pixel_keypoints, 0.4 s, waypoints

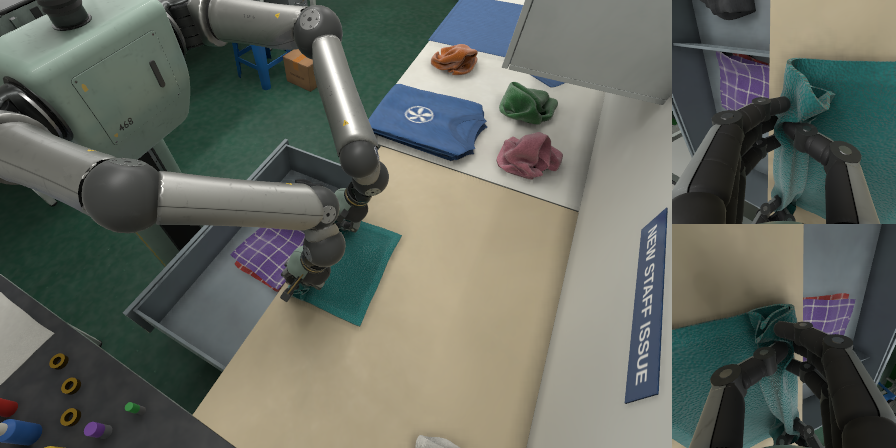R -83 130 858, -26 39 88, -83 -56 0, 1, tips 0 -5 142, 23 0 143, 0 14 148, -23 5 145. L 2 -2 947, -30 41 86, 82 58 1, 3, tips 0 8 142, 23 -3 144, 0 -13 147, -23 -6 145. Base. Camera 1592, -4 -59 -81

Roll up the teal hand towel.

R478562500469585499464579499t500515492i500498499m500483493r500490495 L518468500504501500500496500t500485492i500505498m500516493r500509496 B500500500
